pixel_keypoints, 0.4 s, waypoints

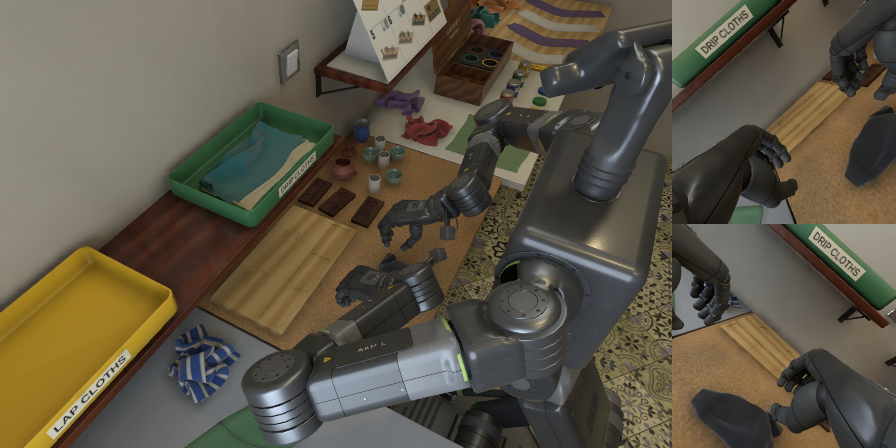R 140 45 1152, -15 67 73, -93 -34 12, 24, tips 15 27 125, 21 66 126, 4 66 125, -12 66 122, -28 68 110. L 57 160 1046, -8 61 79, 75 56 -35, 23, tips 15 -28 125, 21 -66 126, 4 -66 125, -13 -66 121, -28 -68 109. Base. Camera 1047, 0 -70 -72

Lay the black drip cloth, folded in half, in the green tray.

R573473501570532500550521501t500500500i500500500m500500500r500500500l500500500 L535565500536621499518600501t500500500i500500500m500500500r500499500l500500500 B462438500
